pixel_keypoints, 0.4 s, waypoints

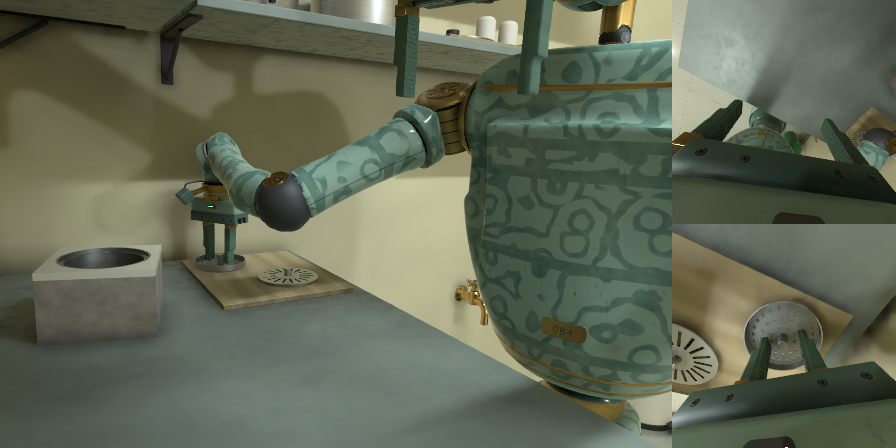R -244 66 1039, -4 98 19, -91 -12 40, 38. L 113 -127 447, -4 98 18, -74 -15 65, 110. Camera 1116, 4 -98 -18

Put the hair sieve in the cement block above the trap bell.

R383461501389547507379545494 L636106500
